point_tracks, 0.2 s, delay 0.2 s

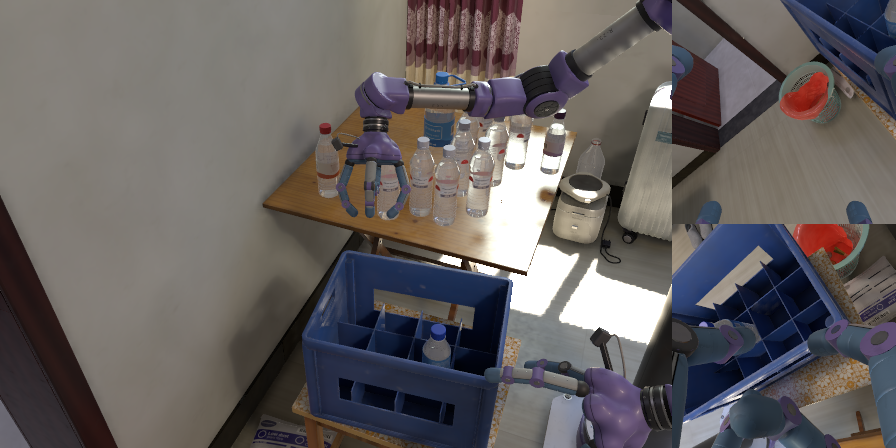R 84 -32 1395, -4 100 1, 17 0 99, 2, tips 0 -47 179, 42 0 179, 0 -26 113, -43 0 179. L 304 313 954, -76 28 58, 33 -60 73, 195, tips 0 110 179, 110 0 179, 0 -110 179, -110 0 179. Camera 1674, -5 -80 -60
0: (373.5, 157.7, 1.394)
1: (370.8, 209.2, 1.384)
2: (371.8, 209.4, 1.406)
3: (0.000, -0.047, 0.179)
4: (0.042, 0.000, 0.179)
5: (0.000, -0.026, 0.113)
6: (-0.043, 0.000, 0.179)
10: (603.4, 412.3, 0.884)
11: (532.5, 367.2, 1.032)
12: (518.7, 481.7, 0.876)
13: (0.000, 0.110, 0.179)
14: (0.110, 0.000, 0.179)
15: (0.000, -0.110, 0.179)
16: (-0.110, 0.000, 0.179)

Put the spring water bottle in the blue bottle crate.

0: (365.2, 125.2, 1.437)
1: (355.1, 174.3, 1.432)
2: (357.8, 175.1, 1.452)
4: (0.042, 0.000, 0.178)
5: (0.000, -0.026, 0.114)
6: (-0.043, 0.000, 0.178)
10: (603.3, 412.2, 0.884)
11: (532.4, 367.2, 1.033)
12: (518.7, 481.7, 0.876)
